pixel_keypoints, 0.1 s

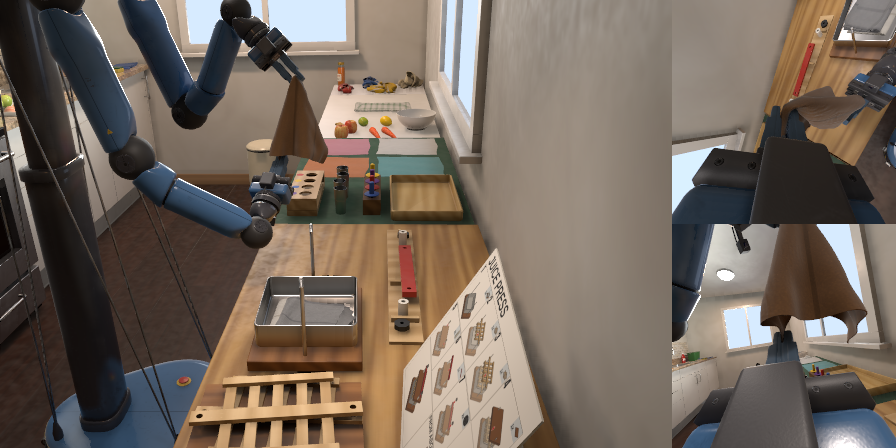R -135 -162 1509, 22 -82 53, 96 9 -26, 2. L -96 -349 1443, 66 75 -4, -73 65 18, 12. Base. Camera 709, -3 -92 -40

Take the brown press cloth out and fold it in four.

R432459500443402499449403501 L427228500456288500463278500 B500500500
